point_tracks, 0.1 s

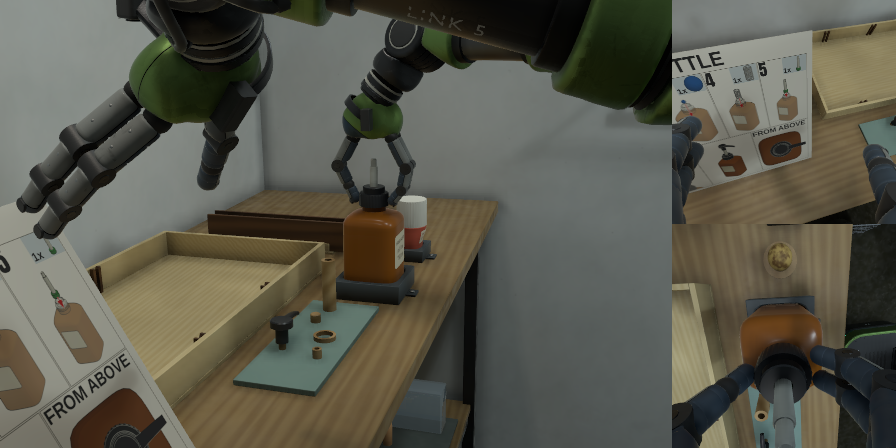R 59 -47 1124, 4 97 26, 96 4 -28, 45, tips 0 -32 145, 12 29 147, -12 31 147. L -147 -26 540, -52 64 57, 60 -20 77, 126, tips 0 75 145, 12 -74 147, -12 -74 147. Base. Camera 1188, -3 -97 -26
0: (371.5, 113.5, 1.094)
1: (353.2, 192.0, 1.134)
2: (394.4, 193.0, 1.115)
3: (0.000, -0.032, 0.145)
4: (0.012, 0.029, 0.147)
5: (-0.012, 0.031, 0.147)
10: (204.1, 64.0, 0.472)
11: (208.3, 173.8, 0.596)
12: (44.5, 205.9, 0.483)
13: (0.000, 0.075, 0.145)
14: (0.012, -0.074, 0.147)
15: (-0.012, -0.074, 0.147)
base: (0.000, 0.000, 0.000)

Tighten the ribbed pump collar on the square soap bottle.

0: (371.3, 113.5, 1.093)
1: (351.5, 194.6, 1.114)
2: (393.3, 190.3, 1.135)
3: (0.000, -0.034, 0.145)
4: (0.012, 0.032, 0.147)
5: (-0.012, 0.033, 0.147)
10: (204.2, 64.0, 0.472)
11: (208.4, 173.6, 0.596)
12: (44.8, 205.9, 0.483)
